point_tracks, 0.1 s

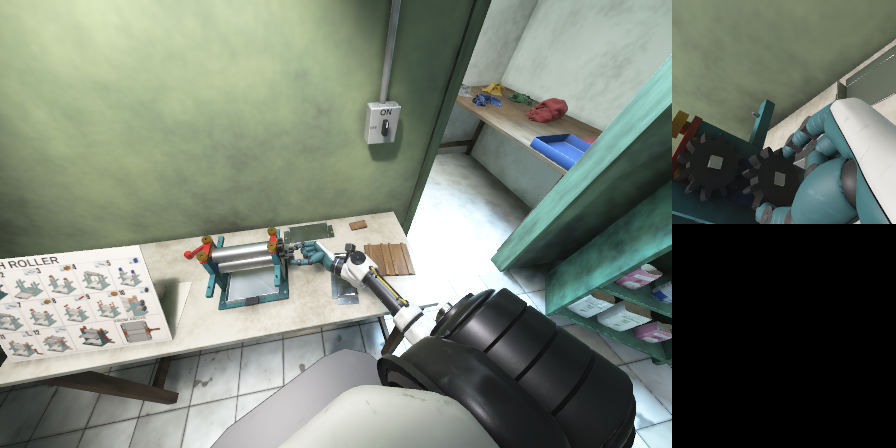R -138 102 746, -98 13 -12, -17 -62 76, 26, tips 15 18 124, 15 73 125, 7 45 63, -10 43 56, -22 42 50. Base. Head -34 47. Camera 720, 0 -68 -73
0: (329.3, 248.9, 0.760)
1: (293.7, 259.1, 0.728)
2: (293.2, 248.9, 0.764)
3: (0.015, 0.018, 0.124)
4: (0.015, 0.073, 0.125)
5: (0.007, 0.045, 0.063)
6: (-0.010, 0.043, 0.056)
7: (-0.022, 0.042, 0.050)
base: (0.000, 0.000, 0.000)
head: (-0.594, 0.820)

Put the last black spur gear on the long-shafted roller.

0: (328.3, 249.3, 0.760)
1: (292.6, 257.5, 0.733)
2: (292.4, 251.3, 0.758)
3: (0.016, 0.039, 0.119)
4: (0.018, 0.051, 0.119)
6: (-0.010, 0.044, 0.056)
7: (-0.021, 0.041, 0.051)
head: (-0.592, 0.819)
